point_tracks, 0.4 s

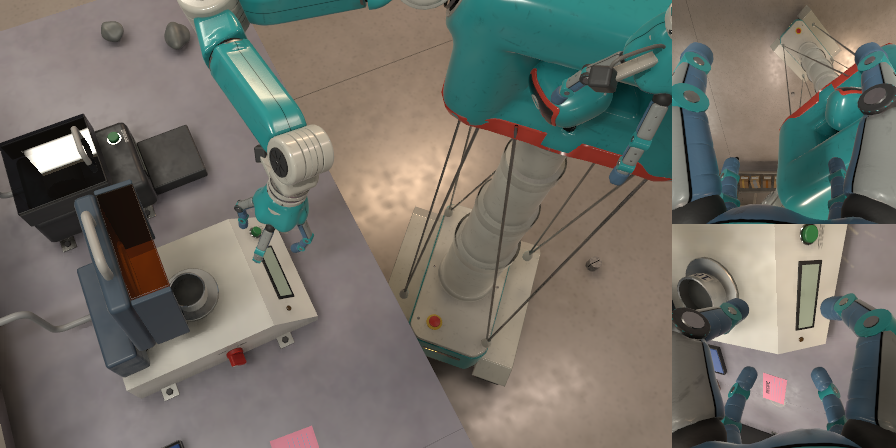R -107 18 990, -28 51 81, 91 42 5, 76, tips 0 -44 123, 46 0 124, 0 45 123, -45 0 123. L 301 -110 624, 0 41 91, -94 -32 14, 126, tips 0 73 123, 73 0 123, 0 -73 123, -73 0 123. Camera 1109, 0 -41 -91
0: (284.6, 192.6, 0.893)
1: (241.6, 221.4, 0.988)
2: (295.8, 246.2, 0.993)
3: (0.000, -0.044, 0.123)
4: (0.046, 0.000, 0.124)
5: (0.000, 0.045, 0.123)
6: (-0.045, 0.000, 0.123)
10: (693.8, 33.0, 0.515)
11: (559.4, 94.1, 0.634)
12: (703.6, 135.9, 0.614)
13: (0.000, 0.073, 0.123)
14: (0.073, 0.000, 0.123)
15: (0.000, -0.073, 0.123)
16: (-0.073, 0.000, 0.123)

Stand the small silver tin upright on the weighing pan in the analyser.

done
